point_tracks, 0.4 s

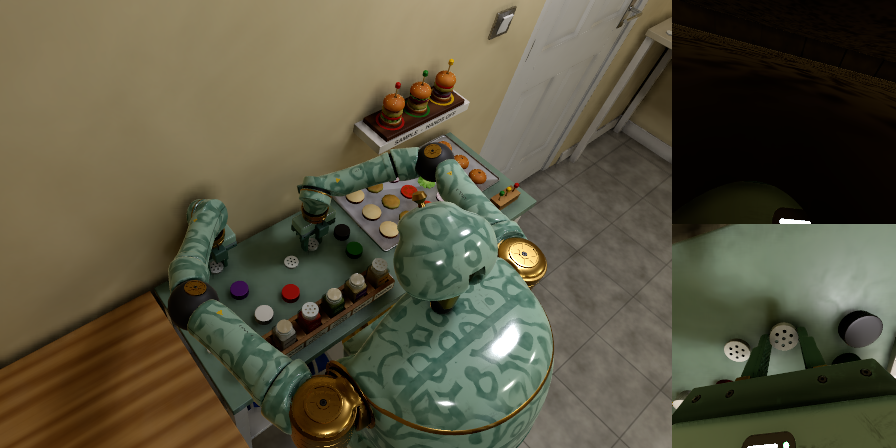R -67 51 1387, -10 62 78, 78 -44 44, 38. L -315 110 1320, -9 62 78, 78 -44 44, 38. Base. Camera 1144, 9 -62 -78
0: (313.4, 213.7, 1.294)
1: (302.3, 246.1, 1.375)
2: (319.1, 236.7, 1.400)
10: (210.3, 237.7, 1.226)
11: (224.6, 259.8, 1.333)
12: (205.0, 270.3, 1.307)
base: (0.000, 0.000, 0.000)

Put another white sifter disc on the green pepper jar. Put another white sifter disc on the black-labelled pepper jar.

0: (322.6, 229.7, 1.187)
1: (310.8, 263.3, 1.269)
2: (327.1, 253.7, 1.292)
10: (217.6, 246.3, 1.160)
11: (230.9, 269.4, 1.265)
12: (212.5, 279.5, 1.242)
